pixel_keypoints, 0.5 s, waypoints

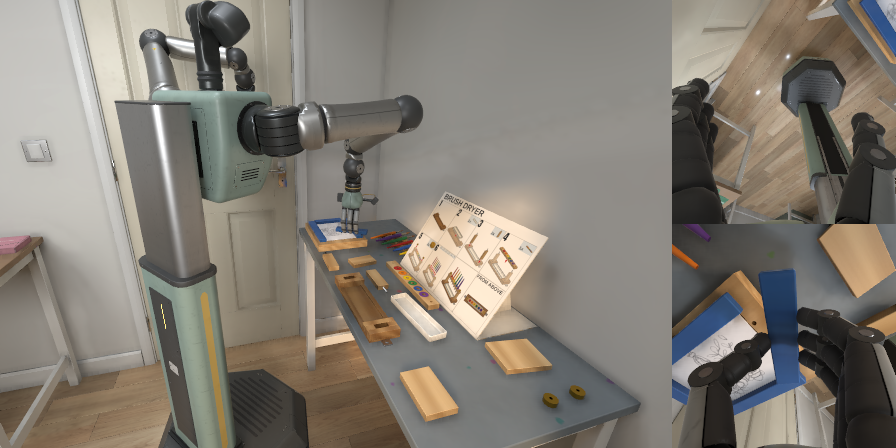R 60 13 1300, -2 93 36, -25 35 -91, 23, tips 0 -21 145, 23 19 146, 0 20 147, -23 20 146. L -351 -341 1380, -2 93 36, 80 22 -55, 126, tips 0 76 145, 23 -74 147, 0 -74 147, -23 -74 147. Base. Camera 575, 1 -93 -36

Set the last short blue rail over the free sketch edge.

R507453538505495531506499542t500514495i500491497m500491497r500491497 L411327500 B500500500
